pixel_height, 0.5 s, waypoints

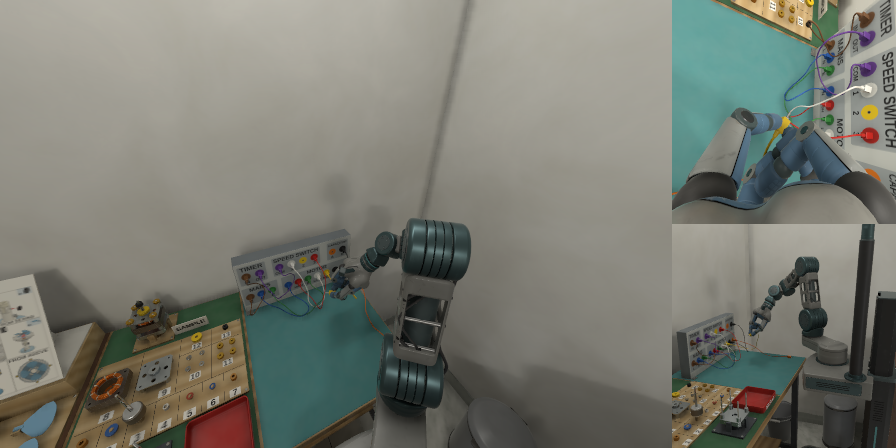R -3 584 546, -62 78 8, 14 0 99, 7, tips 0 -17 158, -23 0 94, 0 9 157, 17 0 122. Base. Camera 762, 0 51 86, 100 0 0

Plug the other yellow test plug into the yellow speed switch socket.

R322279198504565508493t500509496i499500505m500486493r507500486
